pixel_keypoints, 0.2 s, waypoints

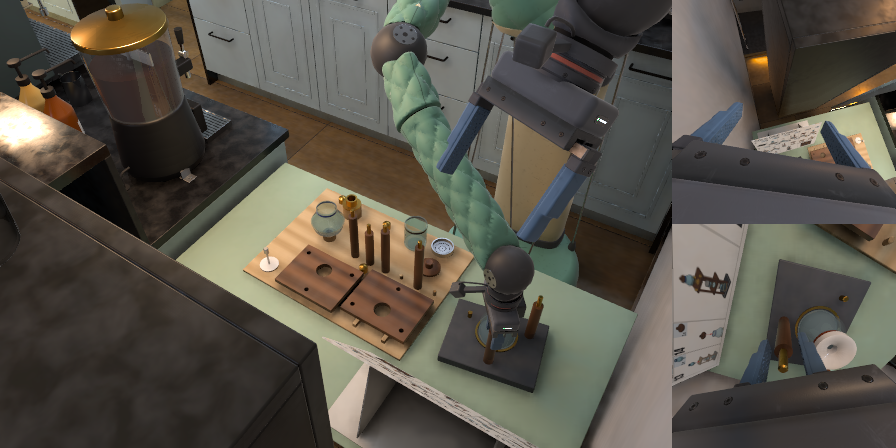R 325 227 1199, 7 69 72, -1 -72 70, 38. L 147 -30 562, -44 82 38, -49 -56 67, 110. Camera 1164, -7 -69 -72

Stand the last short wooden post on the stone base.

R665601487660673488654637488 L722283499609402499699509501
